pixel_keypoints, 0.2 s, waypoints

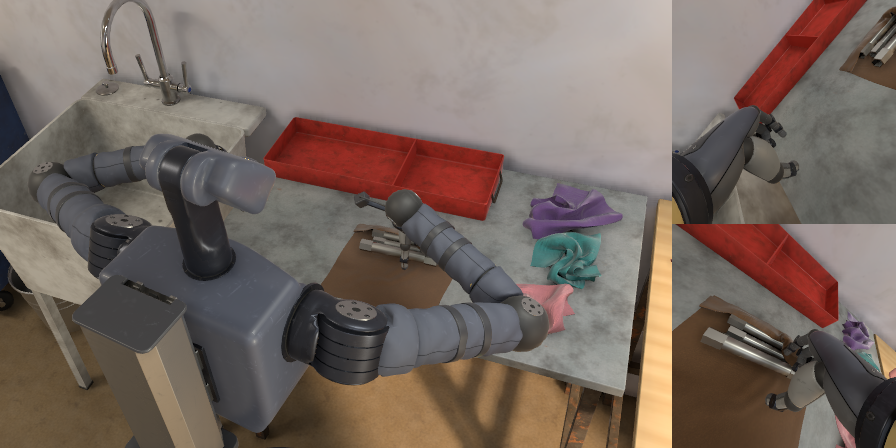R 170 63 1535, 1 79 61, 48 -54 69, 47, tips 15 4 124, 15 89 125, 7 44 74, -10 40 66, -21 39 59. L -193 -57 1601, 6 73 68, -63 56 -55, 27, tips 15 -18 124, 15 -76 126, 7 -44 74, -10 -41 65, -21 -39 59. Base. Camera 1141, -6 -73 -68

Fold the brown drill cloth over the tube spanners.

R582478498571557497585528500t500500500i500500500m500500500r500500499l500500500 L408400500410469501422454499t500500500i500501500m500500499r500500500l501500499 B500500500
